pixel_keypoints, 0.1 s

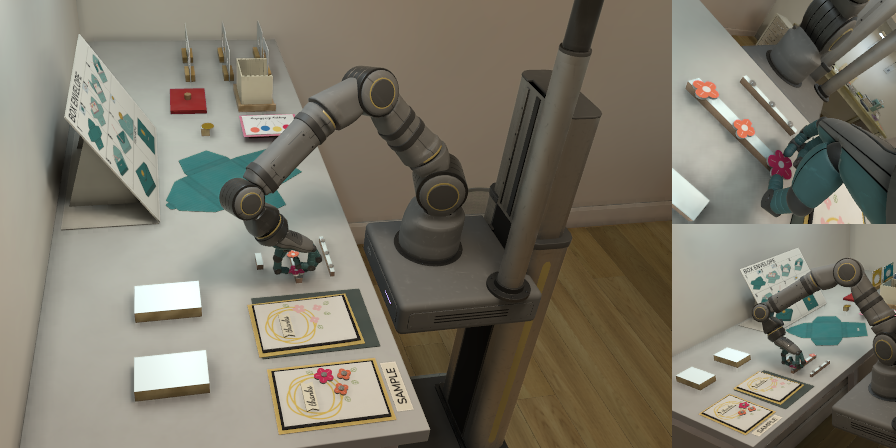R -77 95 1381, -8 81 58, 97 -6 22, 15, tips 13 20 91, 14 58 91, 5 37 59. Base. Camera 900, 7 -81 -58

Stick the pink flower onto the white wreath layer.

R465502474454580476468578475t500501500i500498500m500500500 B500500500
